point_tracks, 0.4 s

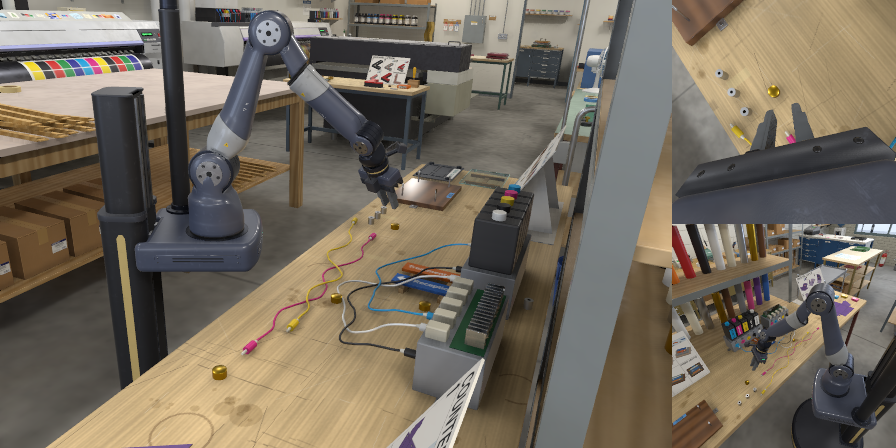R 149 -60 1495, 32 69 65, 70 29 -66, 24. Base. Camera 585, 4 -93 -37
0: (376.8, 168.6, 1.418)
1: (382.7, 199.4, 1.510)
2: (394.9, 203.5, 1.481)
base: (0.000, 0.000, 0.000)

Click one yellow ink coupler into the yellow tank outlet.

0: (358.7, 169.0, 1.463)
1: (355.8, 197.7, 1.561)
2: (370.4, 200.2, 1.547)
